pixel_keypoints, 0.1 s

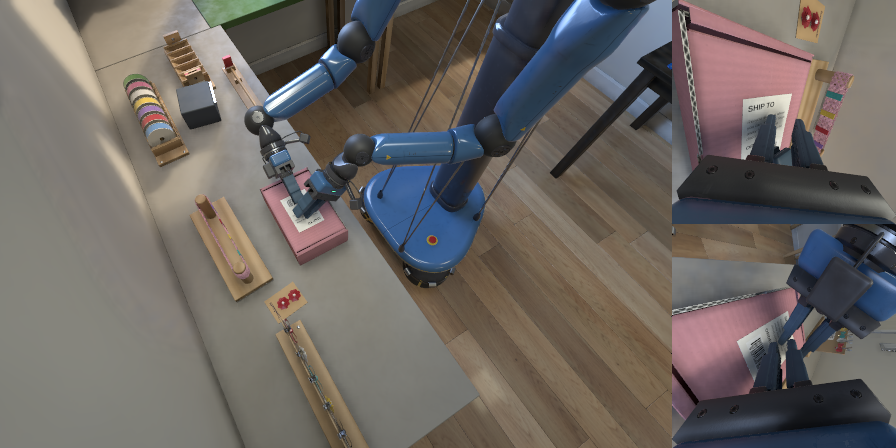R -102 -69 925, 44 89 10, 22 0 -97, 12. L -87 -32 910, -64 63 44, -59 -3 -80, 25. Base. Camera 1672, -2 -45 -89

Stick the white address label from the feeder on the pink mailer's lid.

R441403510460463510462462510 L495435501459480498473483505 B500500500
